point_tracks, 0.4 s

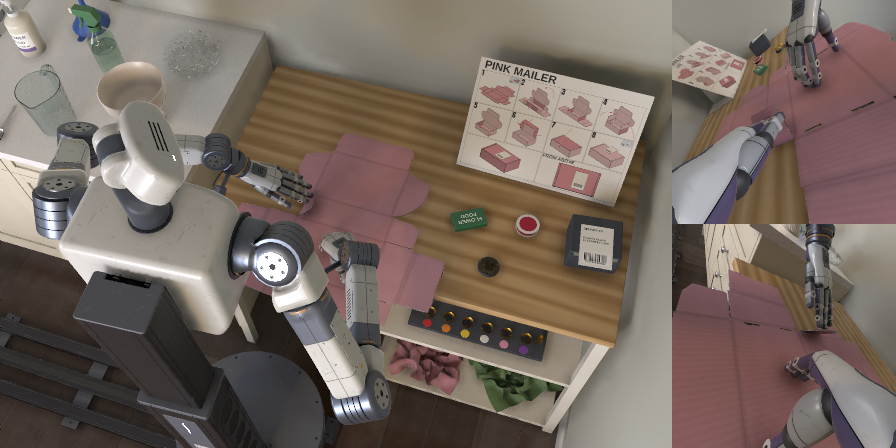R -2 103 1800, 4 52 86, -48 -74 47, 96, tips 15 -12 123, 21 106 124, 4 105 126, -13 107 122, -28 104 102. L -168 -61 1901, 12 53 84, -99 -2 15, 26, tips 56 -104 74, 26 -141 100, 4 -150 107, -18 -145 98, -39 -121 88. Base. Camera 2399, -7 -52 -85
0: (332.3, 240.2, 1.697)
1: (345.3, 281.9, 1.773)
2: (323.3, 246.4, 1.827)
3: (0.015, -0.012, 0.123)
4: (0.021, 0.106, 0.124)
5: (0.004, 0.105, 0.126)
6: (-0.013, 0.107, 0.122)
7: (-0.028, 0.104, 0.102)
10: (262.6, 173.7, 1.800)
11: (263.2, 200.0, 1.904)
12: (280.3, 200.2, 1.897)
13: (0.056, -0.104, 0.074)
14: (0.026, -0.141, 0.100)
15: (0.004, -0.150, 0.107)
16: (-0.018, -0.145, 0.098)
17: (-0.039, -0.121, 0.088)
base: (0.000, 0.000, 0.000)

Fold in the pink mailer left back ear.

0: (332.6, 240.7, 1.708)
1: (345.9, 283.6, 1.779)
2: (324.1, 249.1, 1.837)
5: (0.003, 0.112, 0.125)
10: (272.6, 182.1, 1.821)
11: (272.4, 207.7, 1.925)
12: (289.8, 208.0, 1.918)
13: (0.055, -0.104, 0.074)
14: (0.027, -0.144, 0.096)
15: (0.004, -0.156, 0.098)
16: (-0.018, -0.144, 0.098)
17: (-0.040, -0.123, 0.085)
